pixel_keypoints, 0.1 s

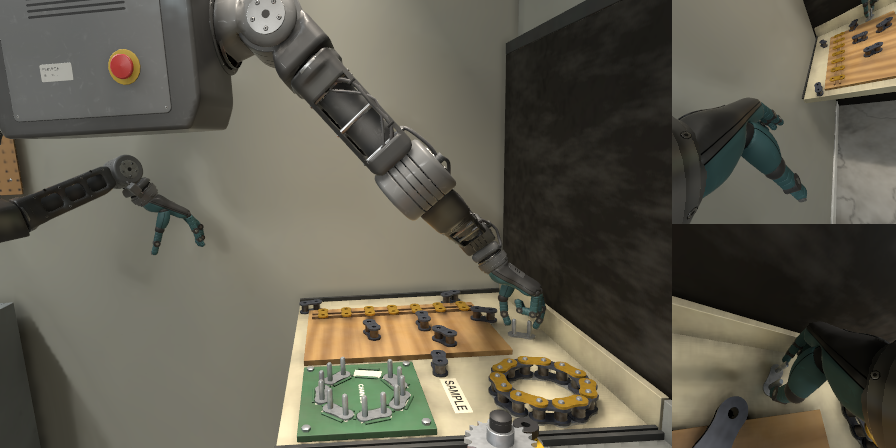R 414 217 1024, 5 98 18, 90 4 -44, 27, tips 15 17 125, 15 76 125, 7 44 74, -10 41 65. L -397 56 1161, 6 98 18, -79 15 -59, 96, tips 15 12 123, 21 -106 124, 4 -106 125, -13 -107 122. Base. Camera 456, -5 -98 -18

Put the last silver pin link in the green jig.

R685567500674643499693646502t500505500i500494500m499500500r500499500 L337461500t500500500i500500500m500500500r500500500 B500500500
